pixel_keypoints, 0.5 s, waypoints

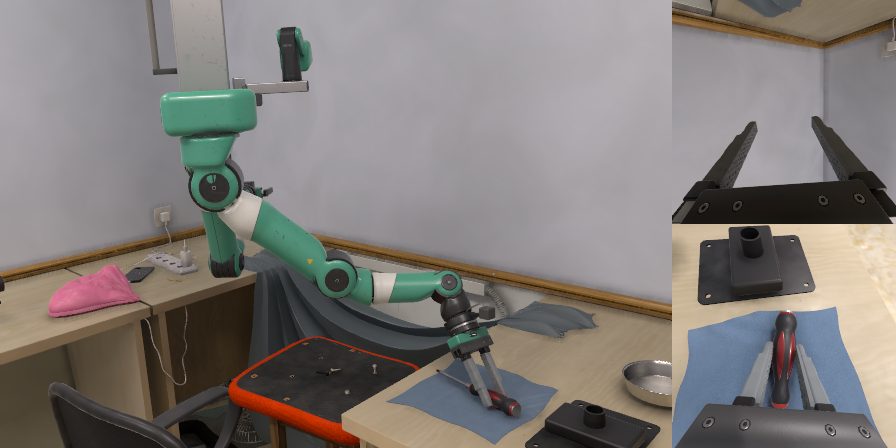R 316 346 1227, 34 87 -35, -87 15 -47, 30. L -271 -115 2128, 11 -16 98, -99 3 11, 80. Base. Camera 1399, -5 -97 -22

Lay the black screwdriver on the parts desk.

R632674500661756495653761506 L413454500 B500500500
